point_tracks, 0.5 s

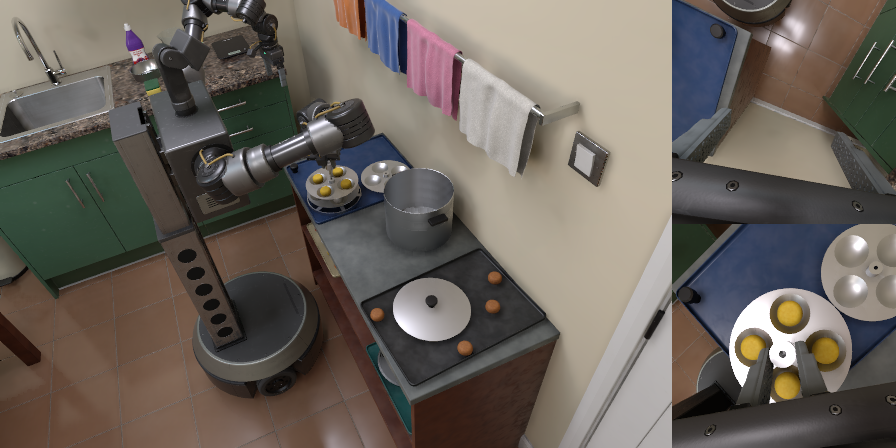R -25 -205 1696, 18 35 92, 98 3 -20, 25. L -228 -563 1882, 12 71 69, -53 -54 65, 110. Base. Camera 1184, -12 -71 -69
0: (320.5, 146.5, 1.586)
1: (321.3, 163.6, 1.700)
2: (334.0, 163.6, 1.691)
10: (268.8, 46.4, 1.799)
11: (268.1, 70.7, 1.925)
12: (283.3, 82.5, 1.840)
base: (0.000, 0.000, 0.000)

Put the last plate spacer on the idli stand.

0: (321.2, 150.6, 1.596)
1: (325.5, 167.3, 1.709)
2: (331.1, 167.4, 1.705)
10: (268.9, 46.4, 1.799)
11: (268.1, 70.8, 1.925)
12: (283.4, 82.5, 1.840)
